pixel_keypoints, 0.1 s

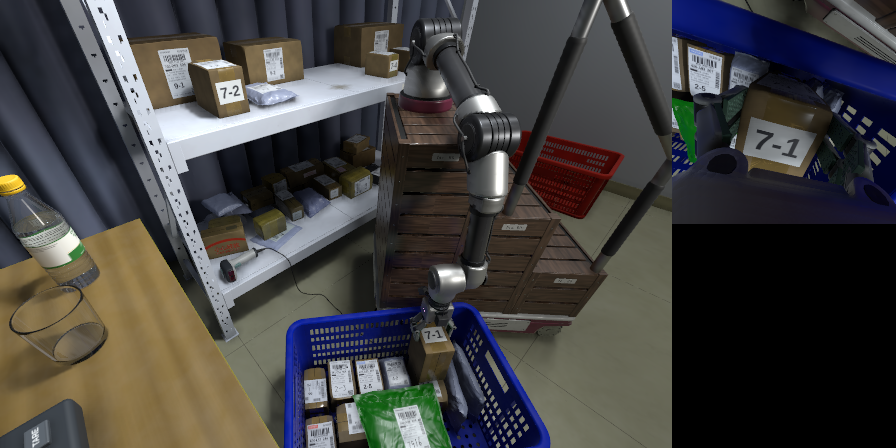R 309 351 992, 2 81 59, 99 -8 8, 93. Camera 1179, -1 -79 -61

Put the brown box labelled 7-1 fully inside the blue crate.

R599623500573662499612655501
